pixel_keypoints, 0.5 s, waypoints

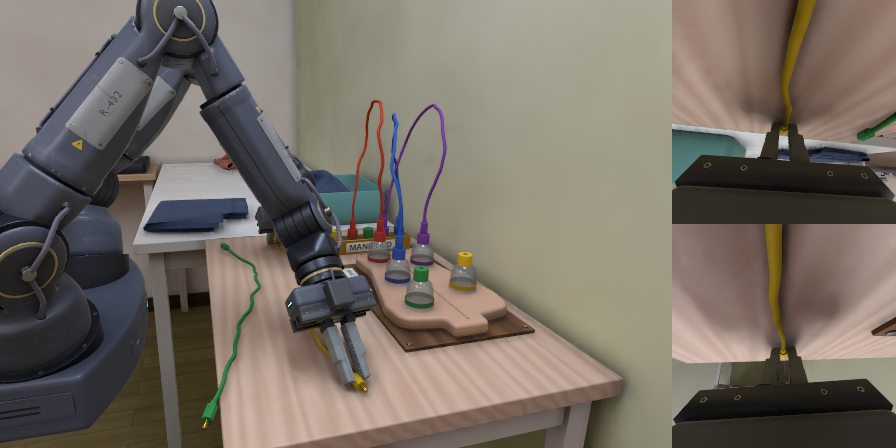R 24 191 607, 32 85 -41, 88 -12 45, 12. L -151 35 1154, -29 50 81, -91 10 -39, 12. Base. Camera 363, 1 -96 -27

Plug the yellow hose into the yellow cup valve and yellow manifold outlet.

R490576489512707502526700492 L447471500433514499441512495 B500500500
